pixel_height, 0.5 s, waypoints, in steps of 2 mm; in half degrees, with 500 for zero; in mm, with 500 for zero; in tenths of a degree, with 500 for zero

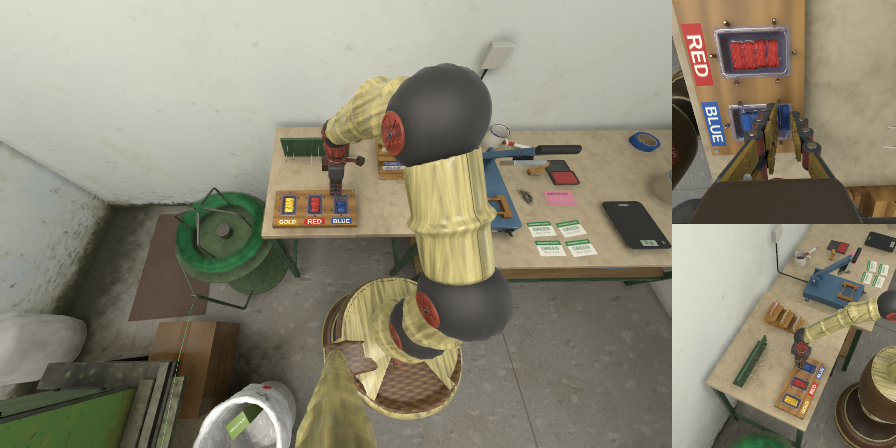R 0 730 509, -1 100 1, -2 -1 100, 16. Base. Camera 1608, 0 90 44, 100 0 0

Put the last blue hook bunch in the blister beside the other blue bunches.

R340191434499500499499 B500500500
